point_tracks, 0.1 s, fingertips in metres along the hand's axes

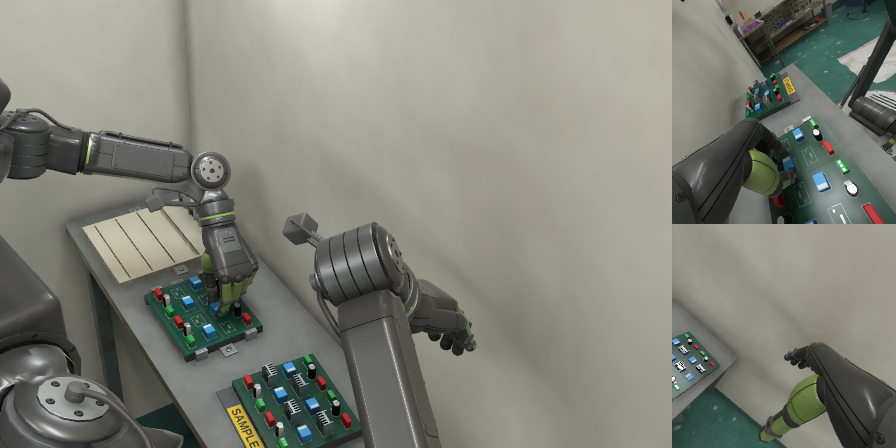R 75 149 873, -6 80 59, 73 -37 57, 96, tips 15 -12 123, 21 106 124, 4 106 125, -13 107 122, -28 104 102. L -198 136 1327, -18 84 52, -57 -52 64, 6, tips 16 -31 124, 16 -60 125, 7 -45 63, -10 -43 56, -22 -41 51. Base. Camera 940, 6 -80 -59
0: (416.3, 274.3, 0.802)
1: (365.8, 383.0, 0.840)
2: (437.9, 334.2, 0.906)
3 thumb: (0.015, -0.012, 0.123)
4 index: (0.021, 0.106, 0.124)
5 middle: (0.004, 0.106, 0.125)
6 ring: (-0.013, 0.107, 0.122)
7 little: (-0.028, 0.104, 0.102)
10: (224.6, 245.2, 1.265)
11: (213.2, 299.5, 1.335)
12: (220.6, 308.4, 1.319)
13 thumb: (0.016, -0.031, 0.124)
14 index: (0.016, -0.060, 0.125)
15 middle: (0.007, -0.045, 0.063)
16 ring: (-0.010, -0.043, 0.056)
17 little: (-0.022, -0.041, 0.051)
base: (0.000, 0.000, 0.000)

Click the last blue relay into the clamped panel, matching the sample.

0: (416.2, 274.3, 0.802)
1: (365.7, 383.0, 0.839)
2: (437.8, 334.2, 0.906)
10: (224.2, 248.3, 1.268)
11: (213.6, 303.3, 1.336)
12: (219.3, 310.3, 1.324)
13 thumb: (0.019, -0.058, 0.113)
14 index: (0.020, -0.034, 0.113)
15 middle: (0.007, -0.045, 0.064)
16 ring: (-0.011, -0.042, 0.056)
17 little: (-0.021, -0.041, 0.052)
